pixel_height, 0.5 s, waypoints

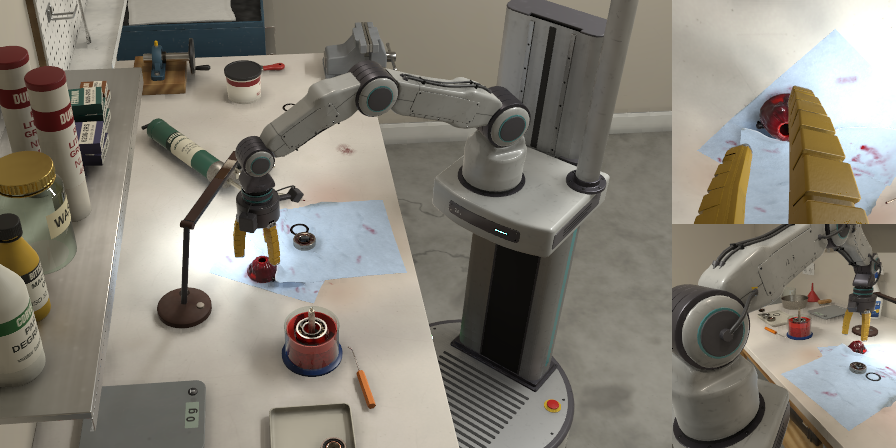R -151 1262 1504, 0 100 0, -66 0 75, 67. Camera 1326, 0 62 79, 100 -1 0

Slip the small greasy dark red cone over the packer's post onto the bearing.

R262270007500501500499
